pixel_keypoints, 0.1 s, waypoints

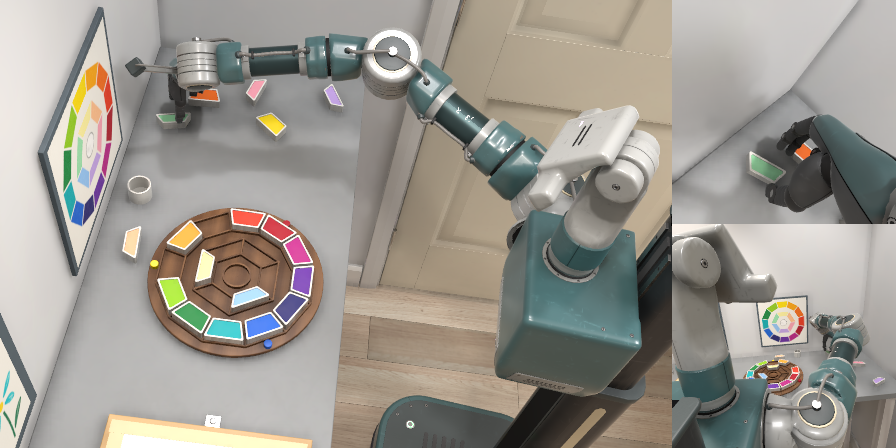R -303 -229 1535, -21 60 77, -17 -80 58, 45, tips 15 17 125, 24 77 126, 6 77 126, -10 40 66, -21 39 60. Base. Camera 1181, 11 -59 -80

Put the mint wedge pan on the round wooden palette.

R347251501344339503342307499t500506500i500493500m500494500r500500499l500500499 B501501500
